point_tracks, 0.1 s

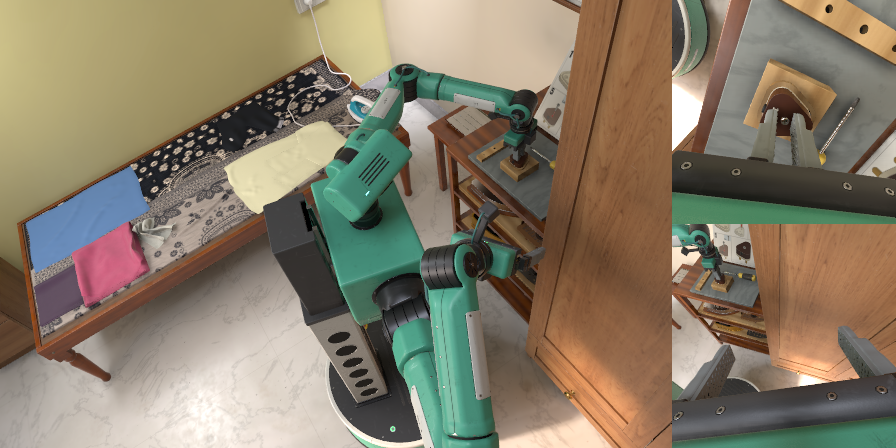R 324 36 953, 69 -16 70, 71 29 -64, 110. L 594 -228 1650, 23 57 79, 70 -66 28, 15. Base. Camera 1391, -23 -58 -78
0: (475.7, 255.2, 0.868)
1: (476.6, 231.8, 0.994)
2: (541.1, 253.6, 0.912)
10: (520.0, 126.3, 1.556)
11: (521.0, 149.6, 1.655)
12: (514.5, 156.4, 1.645)
base: (0.000, 0.000, 0.000)

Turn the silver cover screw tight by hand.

0: (475.6, 255.1, 0.868)
1: (476.5, 231.8, 0.994)
2: (541.1, 253.5, 0.912)
10: (519.5, 126.3, 1.556)
11: (520.7, 149.5, 1.656)
12: (514.8, 156.6, 1.645)
